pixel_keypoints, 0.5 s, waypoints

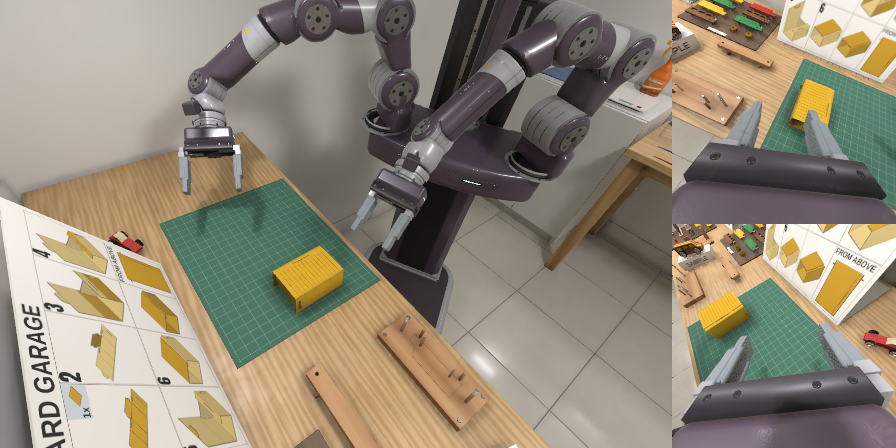R -256 -78 720, 10 98 -14, -98 8 -16, 94. L 69 21 660, -53 84 -6, -80 -47 38, 60. Base. Camera 621, 8 -70 -71

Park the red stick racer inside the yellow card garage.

R316421526311509495269480562 L567437500518501500553531500
